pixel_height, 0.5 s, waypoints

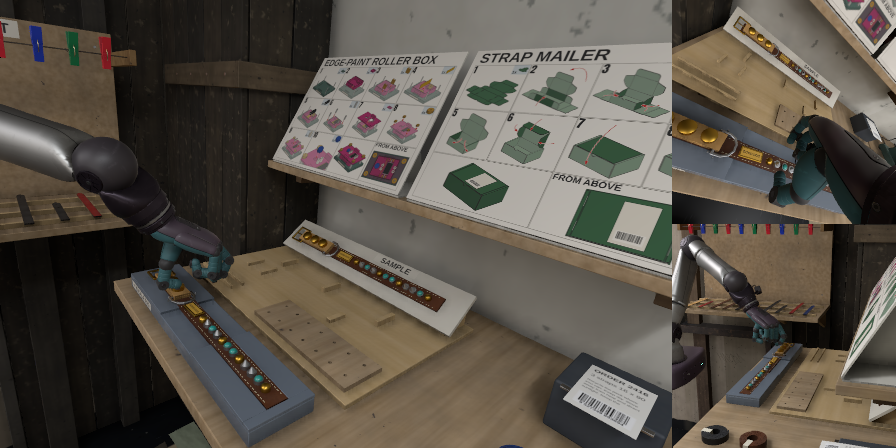R -208 310 581, 0 100 0, 85 0 52, 28, tips 16 17 107, 16 77 107, 6 44 73, -10 41 63, -22 40 58. Base. Camera 402, 2 30 95, 100 -8 0

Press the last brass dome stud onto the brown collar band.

R181266127500481500501t500500500i500500500m501500501r500500502l501500502 B500500500
